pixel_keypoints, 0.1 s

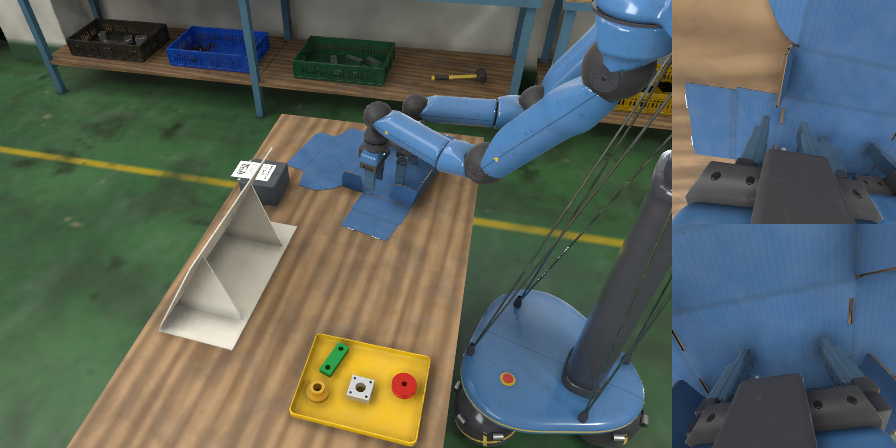R 218 -167 1641, -2 71 71, 48 -62 63, 94. L 110 -126 1541, 1 69 73, 48 -64 60, 40. Base. Camera 1027, -4 -73 -69

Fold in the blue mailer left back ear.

R574376505561440503576406506 L536382499537424498528441497 B500500500
